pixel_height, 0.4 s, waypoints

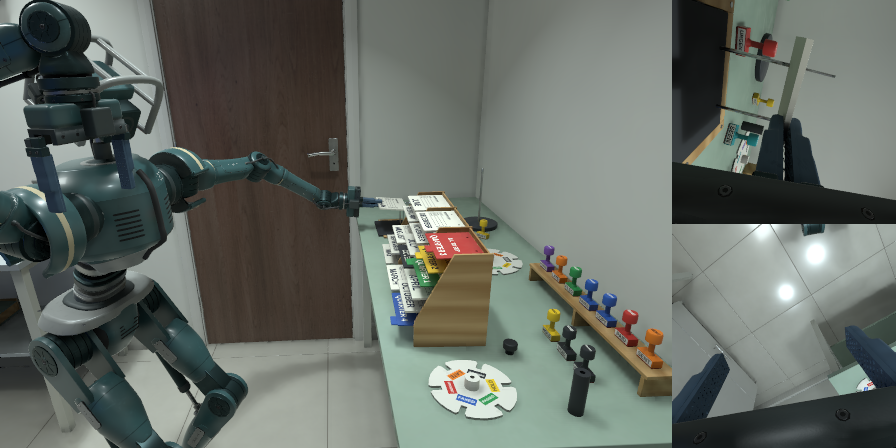R -345 147 590, 0 100 0, 33 0 94, 110. L 144 486 1592, 100 10 0, 10 -100 0, 4. Base. Camera 594, -1 33 94, 100 4 0

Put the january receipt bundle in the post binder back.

R094190447 L378204099500500500496 B500500500
